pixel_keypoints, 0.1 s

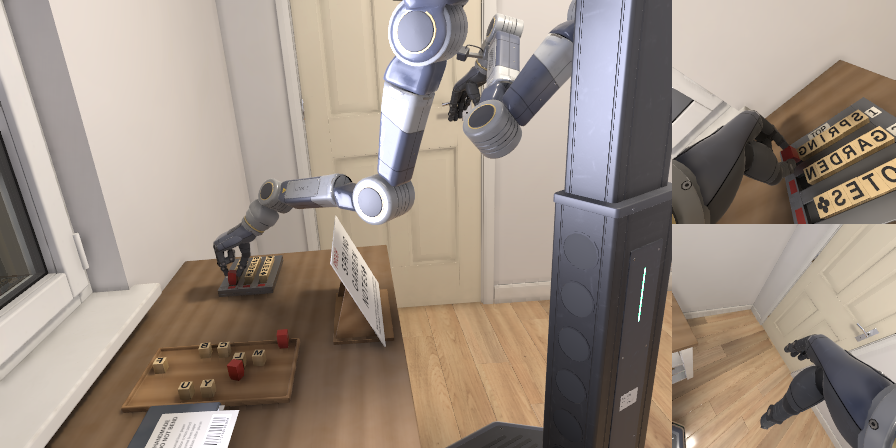R 348 -280 1287, 11 93 34, -46 -26 85, 96, tips 15 -12 123, 21 106 124, 4 106 125, -13 107 122, -28 104 102. L -258 117 1203, -5 94 35, 100 6 -2, 7, tips 15 -30 124, 16 -60 125, 7 -45 63, -10 -43 56, -22 -42 50. Base. Camera 550, -10 -93 -34

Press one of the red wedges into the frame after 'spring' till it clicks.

R628271500645344500615339500 L396504501400570501393570501t502482494i503518493r500500500l500500500 B500500500
